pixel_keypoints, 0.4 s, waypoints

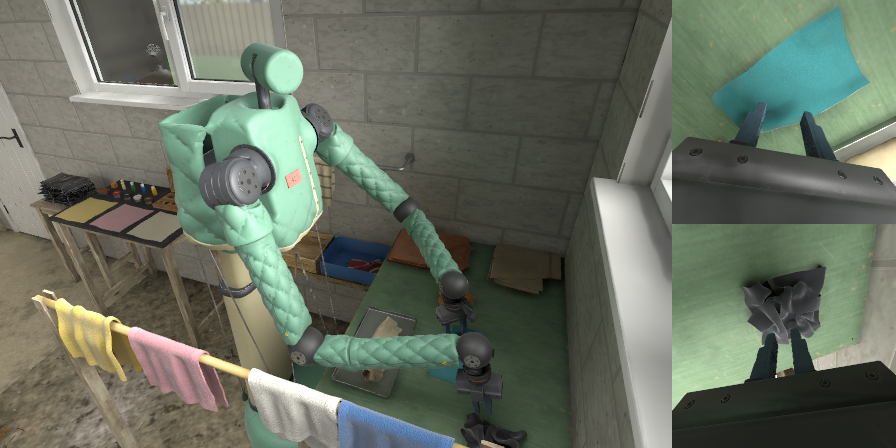R 399 503 1113, 25 89 38, 88 -5 -47, 19. L 405 370 1397, 17 86 49, -95 27 -15, 46. Base. Camera 1974, -6 -85 -53

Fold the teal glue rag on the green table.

R640725500638773500653777500 L615653461608700458621682476 B500500500
